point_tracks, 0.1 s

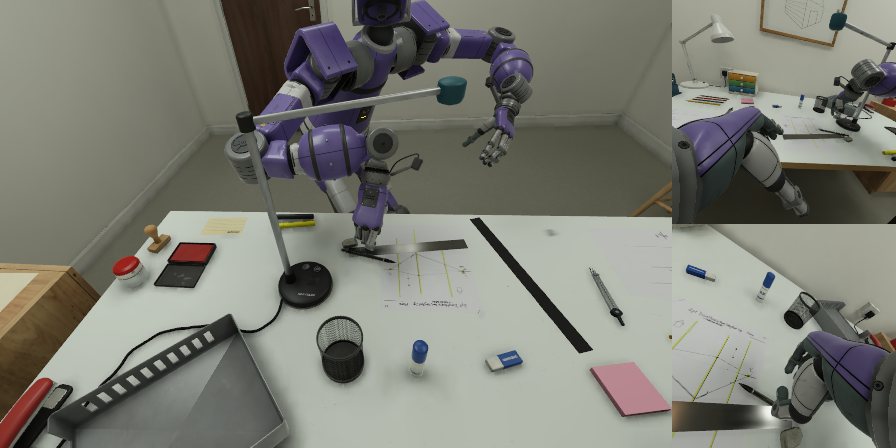R 92 38 740, 9 69 72, -35 70 -62, 12, tips 17 28 107, 17 66 108, 6 43 74, -10 40 66. L 396 -210 888, -64 67 37, -8 -54 84, 96, tips 15 12 123, 21 -106 124, 4 -106 125, -13 -107 122. Camera 602, -8 -75 -66
0: (373.5, 201.9, 0.654)
1: (375.5, 234.3, 0.750)
2: (371.7, 244.2, 0.730)
3: (0.017, 0.028, 0.107)
4: (0.017, 0.066, 0.108)
5: (0.006, 0.043, 0.074)
6: (-0.010, 0.040, 0.066)
10: (509.7, 115.2, 0.844)
11: (465.3, 142.6, 0.937)
12: (483.8, 156.4, 0.840)
13: (0.015, 0.012, 0.123)
14: (0.021, -0.106, 0.124)
15: (0.004, -0.106, 0.125)
16: (-0.013, -0.107, 0.122)

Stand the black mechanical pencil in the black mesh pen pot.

0: (378.4, 202.3, 0.660)
1: (380.0, 236.6, 0.753)
2: (376.4, 246.1, 0.732)
3: (0.017, 0.027, 0.106)
4: (0.018, 0.066, 0.107)
10: (509.7, 115.1, 0.844)
11: (465.3, 142.5, 0.937)
12: (483.8, 156.3, 0.840)
